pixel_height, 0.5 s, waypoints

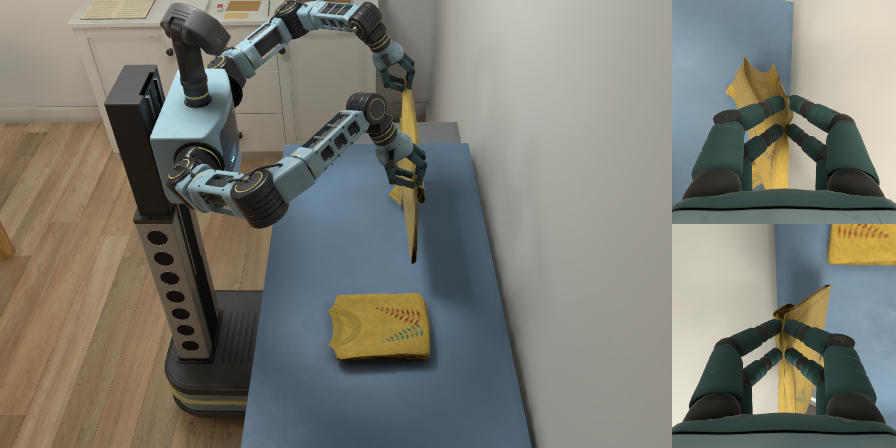R 153 941 1151, 50 87 -1, -87 50 2, 0, tips 19 -9 129, 19 7 129, -19 8 129, -19 -9 129. L 164 940 1566, 50 86 -1, 86 -50 -2, 0, tips 19 10 129, 19 -6 128, -19 -8 129, -19 9 130. Base. Camera 1290, -2 69 73, 100 3 0

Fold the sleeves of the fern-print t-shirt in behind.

R412164386500500492501t500522487i500469478m500468477r500532477 L403071386500500492499t500479488i500529480m500532477r500466476 B500500500
